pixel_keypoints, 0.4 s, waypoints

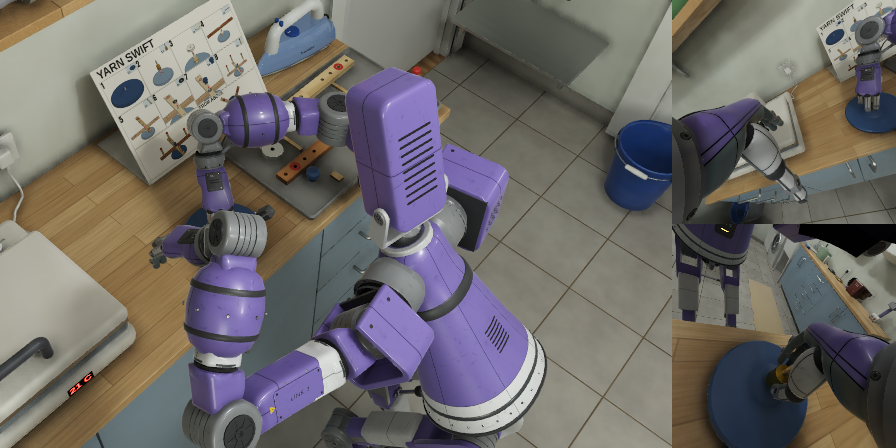R -251 -9 1731, -8 60 79, 26 78 -57, 34, tips 15 22 124, 24 71 125, 6 71 126, -10 40 66. L -244 77 1335, -8 60 80, 86 44 -25, 96, tips 15 12 123, 21 -106 124, 4 -106 125, -13 -107 122. Base. Camera 1465, 8 -60 -80

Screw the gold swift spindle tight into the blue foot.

R385441500386482499388504502t500503500i500492500m501492499r500500500 L353503500 B500500500
